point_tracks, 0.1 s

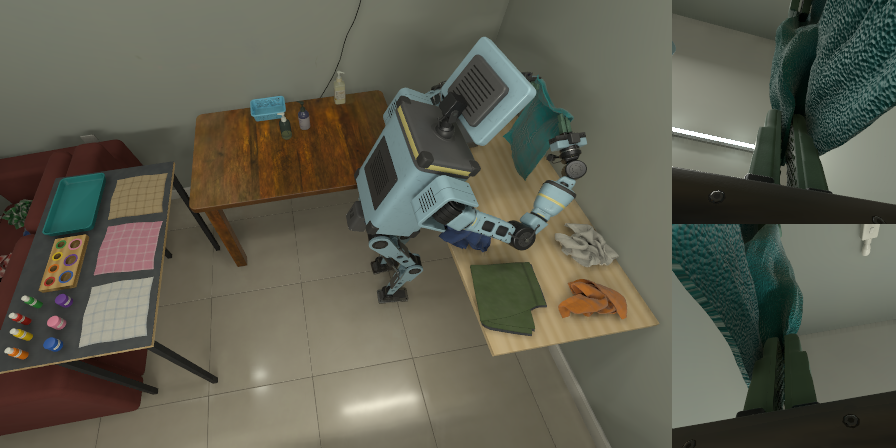R 857 -403 1332, -14 -99 9, -99 14 -3, 4. L 829 -563 1441, 11 47 -87, 99 -13 5, 7. Base. Camera 2207, -4 -55 -83
0: (568.0, 147.0, 1.321)
1: (564.7, 115.9, 1.333)
2: (558.6, 116.7, 1.332)
10: (521.0, 81.7, 1.546)
11: (540.8, 84.9, 1.442)
12: (534.5, 85.7, 1.441)
base: (0.000, 0.000, 0.000)

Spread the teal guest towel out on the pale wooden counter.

0: (568.1, 146.9, 1.321)
1: (564.2, 115.9, 1.332)
2: (559.1, 116.6, 1.332)
10: (521.0, 81.8, 1.547)
11: (540.8, 84.9, 1.442)
12: (534.5, 85.7, 1.441)
